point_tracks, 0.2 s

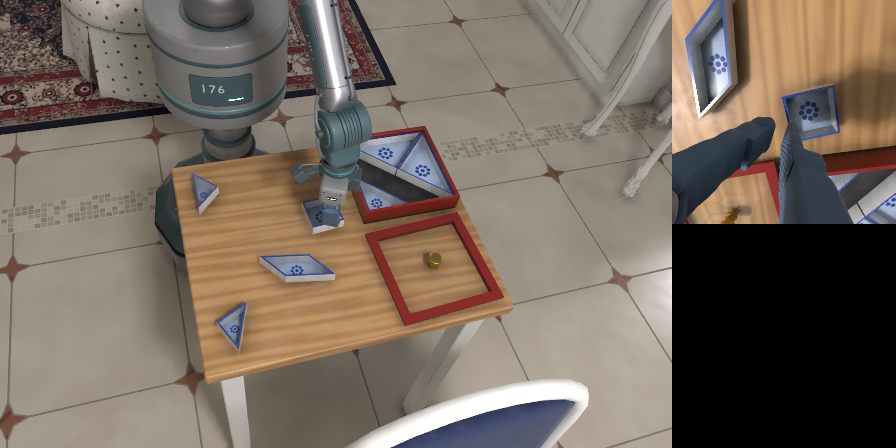R -8 -22 1166, -8 57 82, 16 -81 57, 12. Base. Camera 1007, 9 -57 -81
0: (335.9, 174.2, 1.068)
1: (329.9, 218.3, 1.157)
2: (332.4, 205.8, 1.175)
base: (0.000, 0.000, 0.000)

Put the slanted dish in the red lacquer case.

0: (307.9, 192.1, 1.042)
1: (304.4, 236.6, 1.130)
2: (304.9, 223.3, 1.149)
